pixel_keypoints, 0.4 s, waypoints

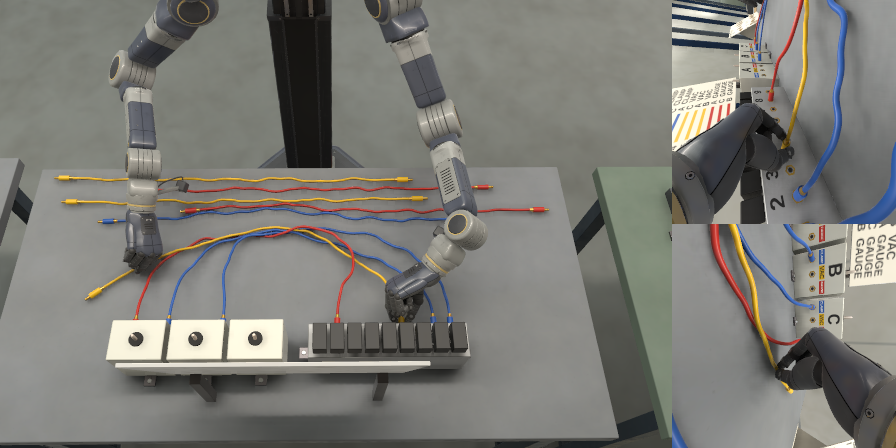R -451 96 1292, -52 69 50, 54 72 -44, 0, tips 14 41 125, 17 54 126, 6 44 66, -10 42 58, -22 41 53. L 138 205 1197, -2 96 29, 100 1 4, 0, tips 16 -37 124, 17 -57 125, 7 -45 63, -10 -43 56, -22 -42 51. Base. Camera 1202, 0 -47 -88

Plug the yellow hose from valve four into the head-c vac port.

R321507500300556500303566500t502507498i501491498m500500500r500500500l500500500 L568565498570645497558645497t497476490i504524488m500500500r500500500l501501501 B500500500
